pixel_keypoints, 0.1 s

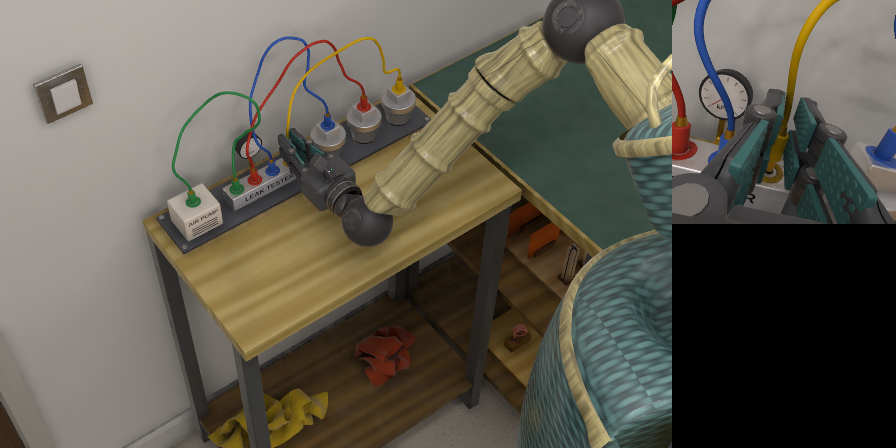R -81 -141 1835, -58 -59 56, 81 -46 36, 12. Camera 1389, -2 -65 -76

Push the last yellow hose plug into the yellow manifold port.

R493442503451390504460384502
